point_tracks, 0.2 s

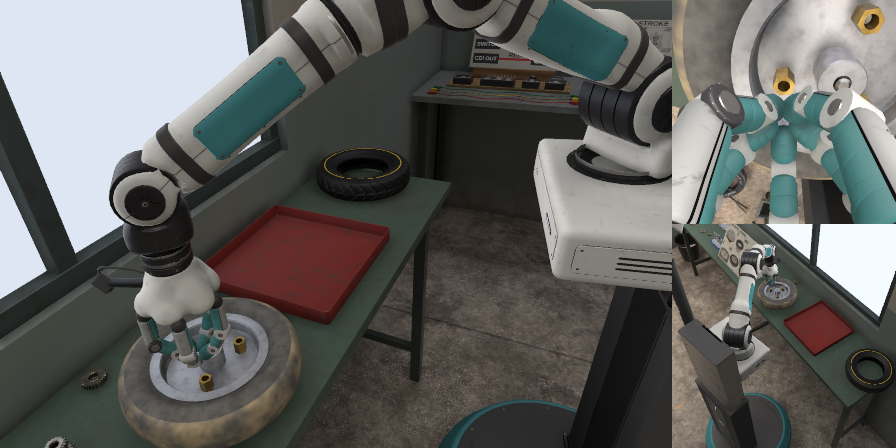R -194 175 648, 6 85 52, 86 -31 40, 8, tips 0 -12 146, 11 -4 146, 7 9 146, -7 10 146, -11 -4 145. Base. Camera 611, -6 -86 -51
0: (174.1, 280.9, 0.586)
1: (185.1, 353.5, 0.642)
2: (204.7, 345.2, 0.653)
3: (0.000, -0.012, 0.146)
4: (0.011, -0.004, 0.146)
5: (0.007, 0.009, 0.146)
6: (-0.007, 0.010, 0.146)
7: (-0.011, -0.004, 0.145)
base: (0.000, 0.000, 0.000)

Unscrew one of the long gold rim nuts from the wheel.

0: (179.9, 297.1, 0.599)
1: (192.2, 365.8, 0.657)
2: (206.1, 359.8, 0.665)
3: (0.000, -0.010, 0.145)
4: (0.008, -0.002, 0.144)
5: (0.005, 0.006, 0.144)
6: (-0.005, 0.007, 0.145)
7: (-0.008, -0.003, 0.144)
